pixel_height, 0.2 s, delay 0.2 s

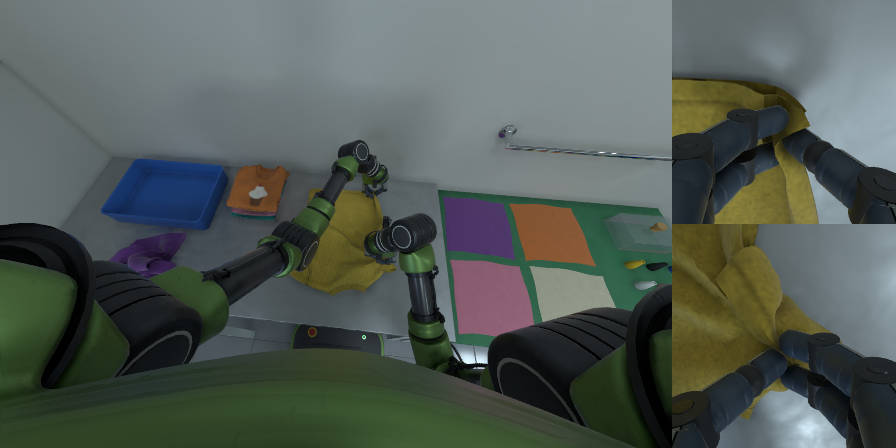R 140 681 242, 20 98 5, 96 -18 -20, 0, tips 0 -7 146, 12 6 148, -12 4 148. L 148 748 531, 11 99 6, 99 -10 -11, 0, tips 0 7 146, 12 -6 147, -12 -6 146. Base. Head 5 62. Camera 784, 0 88 47, 100 0 0

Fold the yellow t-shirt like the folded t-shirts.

R383265062493497493500t500517491i500486493m500486493 Lt500482491i500514493m500512494 B500500500
